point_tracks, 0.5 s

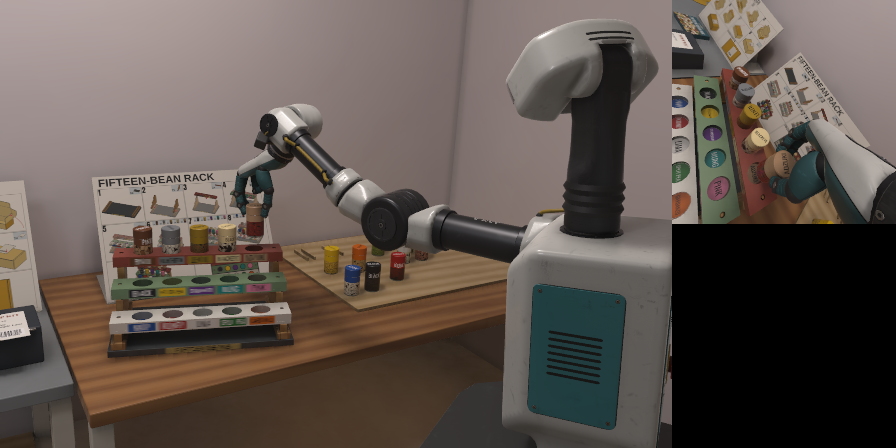R -176 -31 1385, -4 96 28, -85 -18 50, 32, tips 15 21 125, 24 68 126, 6 67 125, -10 43 56, -22 42 51. Base. Camera 612, 4 -96 -28
0: (253.7, 153.3, 1.351)
1: (262.9, 210.5, 1.372)
2: (244.1, 206.4, 1.398)
3: (0.015, 0.021, 0.125)
4: (0.024, 0.068, 0.126)
5: (0.006, 0.067, 0.125)
6: (-0.010, 0.043, 0.056)
7: (-0.022, 0.042, 0.051)
base: (0.000, 0.000, 0.000)

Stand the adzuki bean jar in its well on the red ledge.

0: (253.2, 164.6, 1.356)
1: (259.5, 220.8, 1.380)
2: (246.3, 217.7, 1.399)
3: (0.015, 0.038, 0.121)
4: (0.023, 0.061, 0.124)
5: (0.006, 0.058, 0.121)
7: (-0.021, 0.041, 0.052)
